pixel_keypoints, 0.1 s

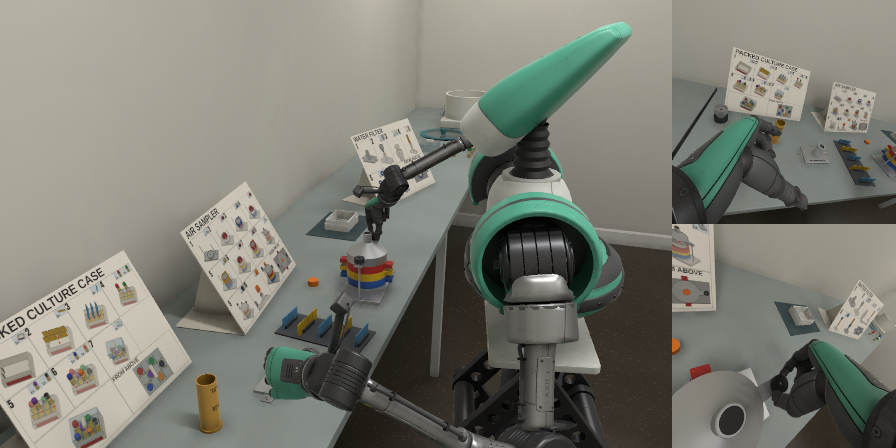R 112 28 1843, 1 93 37, -34 -35 87, 12, tips 14 28 124, 15 65 125, 7 44 66, -10 41 59, -21 40 53. L -57 227 1031, 16 23 96, 98 7 -18, 68, tips 15 9 124, 15 -103 125, 6 -44 74, -10 -40 66, -21 -39 60. Base. Camera 828, -1 -93 -36

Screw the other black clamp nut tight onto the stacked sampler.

R538456501537516504538512498t503517495i502485496m500500497r500501498l500501498 L446702500488709501440701500t500500500i500500500m500500500r500500500l500500500 B500500500
